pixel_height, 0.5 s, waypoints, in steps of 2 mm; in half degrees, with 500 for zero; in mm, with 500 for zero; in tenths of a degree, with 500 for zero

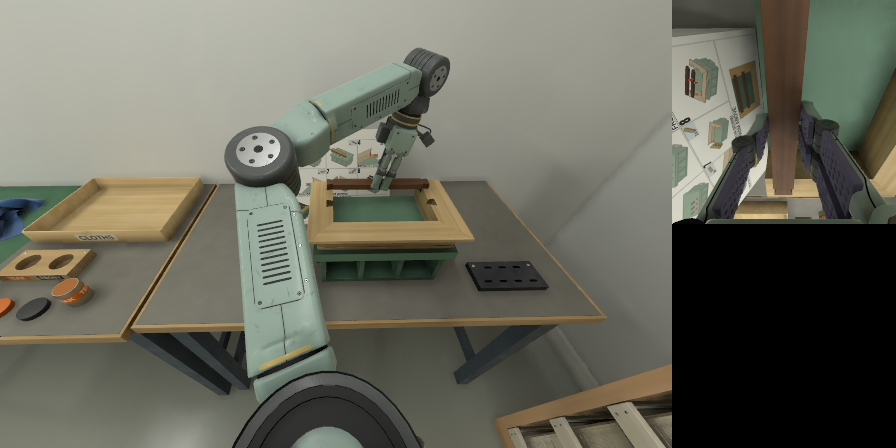R 116 338 529, -22 97 0, 2 0 -100, 29. Base. Camera 1352, 0 69 72, 100 0 0

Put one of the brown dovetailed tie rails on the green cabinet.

R379179506500500500471 B500500500
